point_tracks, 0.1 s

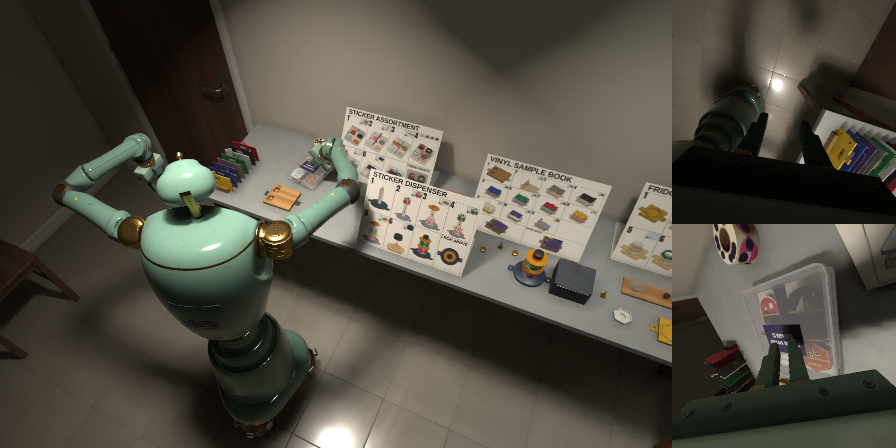R -99 -262 1995, -44 21 87, 67 72 16, 12. L -707 -159 1808, 6 61 79, 35 -75 56, 44. Base. Camera 1455, -7 -62 -78
0: (324.0, 154.1, 1.890)
1: (310.1, 160.7, 1.992)
2: (315.1, 166.2, 1.997)
10: (145.9, 161.6, 1.713)
11: (162.1, 177.6, 1.826)
12: (153.0, 188.9, 1.790)
base: (0.000, 0.000, 0.000)

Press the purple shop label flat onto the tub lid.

0: (319.1, 152.4, 1.902)
1: (305.1, 158.5, 2.003)
2: (310.0, 164.0, 2.009)
